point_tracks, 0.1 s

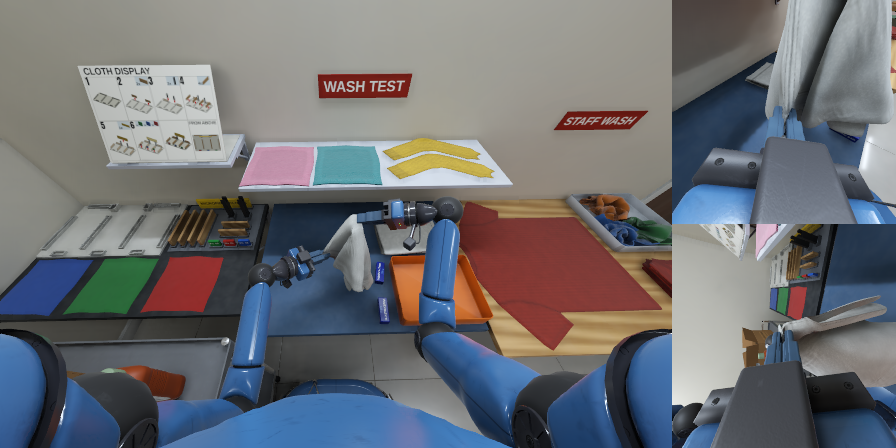R 76 -13 656, -92 8 39, 40 33 86, 5. L -38 106 773, 77 -20 60, 51 75 -41, 7. Base. Head 0 50. Camera 1688, 0 -64 -77
0: (403.3, 214.3, 0.609)
1: (359.6, 216.9, 0.645)
2: (362.1, 219.9, 0.666)
10: (293.1, 264.4, 0.701)
11: (325.8, 256.9, 0.768)
12: (321.9, 250.6, 0.779)
base: (0.000, 0.000, 0.000)
head: (0.000, 0.871)

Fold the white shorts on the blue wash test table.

0: (403.4, 214.3, 0.608)
1: (359.9, 217.1, 0.646)
2: (361.9, 219.5, 0.664)
10: (290.9, 264.3, 0.693)
11: (323.2, 256.4, 0.765)
12: (319.4, 250.3, 0.774)
